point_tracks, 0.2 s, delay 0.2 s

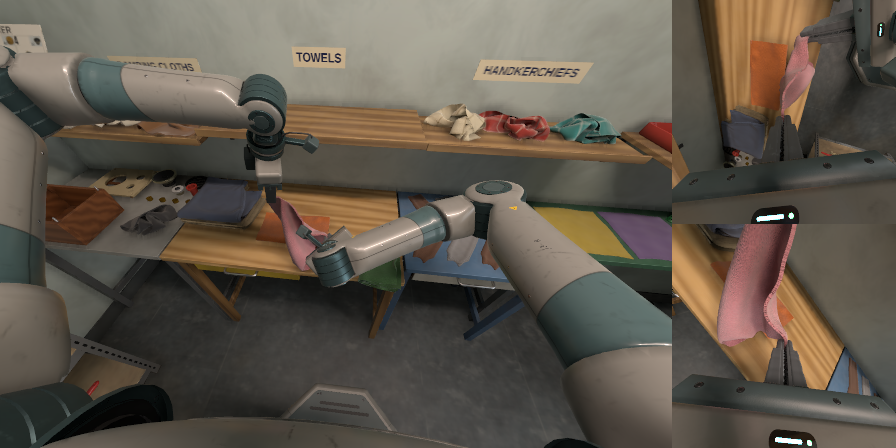R -21 46 700, -6 -13 99, 76 -64 -4, 3. L -169 -71 585, -21 46 86, 18 89 -43, 3. Base. Camera 1487, 0 -67 -74
0: (329.6, 247.0, 0.581)
1: (325.3, 240.1, 0.700)
2: (330.9, 235.5, 0.699)
10: (267.6, 164.4, 0.481)
11: (270.4, 199.5, 0.580)
12: (269.9, 192.3, 0.590)
base: (0.000, 0.000, 0.000)

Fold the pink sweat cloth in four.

0: (335.1, 232.2, 0.543)
1: (330.9, 234.8, 0.662)
2: (334.9, 229.3, 0.663)
10: (253.2, 167.5, 0.474)
11: (261.5, 200.6, 0.578)
12: (262.0, 194.0, 0.586)
